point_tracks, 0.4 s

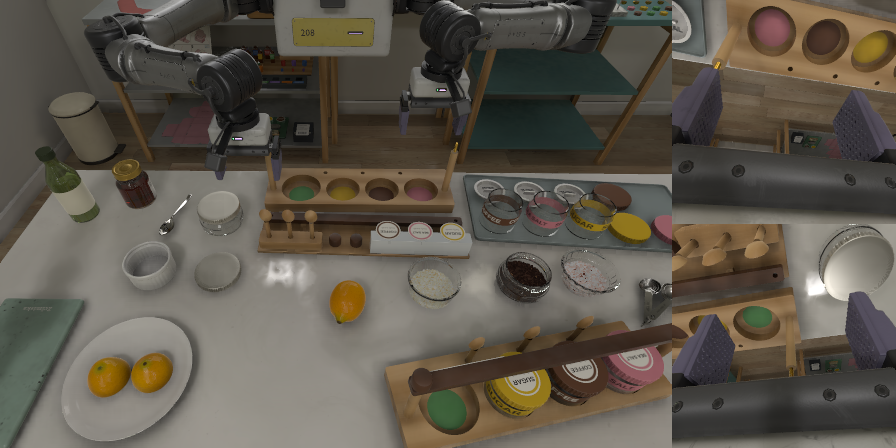R -161 -102 725, 0 68 74, -100 -1 1, 94. L 182 -192 757, 0 67 74, -100 -1 1, 94. Base. Camera 646, -1 -68 -74
0: (235.8, 110.5, 0.636)
1: (278.7, 168.4, 0.724)
2: (217.3, 167.7, 0.725)
10: (441.7, 62.7, 0.668)
11: (399.7, 123.1, 0.757)
12: (458.9, 123.6, 0.756)
base: (0.000, 0.000, 0.000)

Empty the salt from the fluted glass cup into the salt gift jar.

0: (238.1, 110.7, 0.636)
1: (281.0, 168.5, 0.724)
2: (219.6, 168.0, 0.726)
10: (443.9, 62.3, 0.668)
11: (401.9, 122.9, 0.757)
12: (461.1, 123.2, 0.755)
base: (0.000, 0.085, 0.003)
